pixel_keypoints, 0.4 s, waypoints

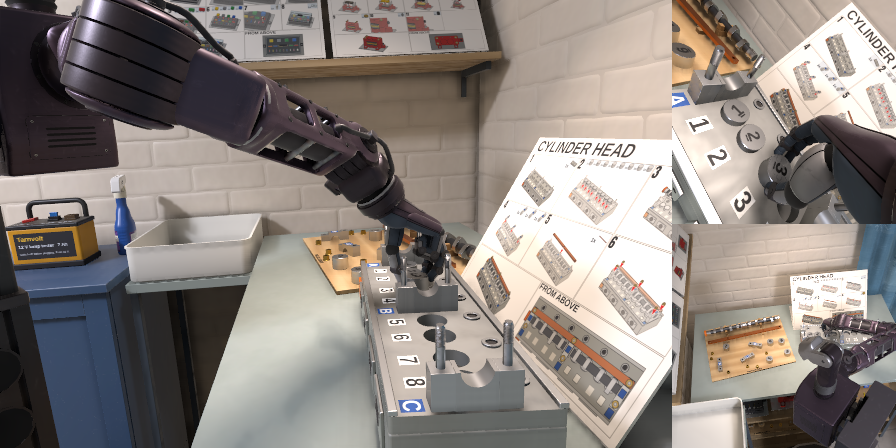R 112 71 617, 7 98 19, 94 -13 32, 28, tips 12 18 104, 21 58 105, 5 60 105, -9 36 47, -18 35 43. Base. Camera 294, -5 -98 -21

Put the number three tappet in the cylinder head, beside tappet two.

R574458503568586507588579499t502514497i498493498m500493497r500500500l500500500 B500500500
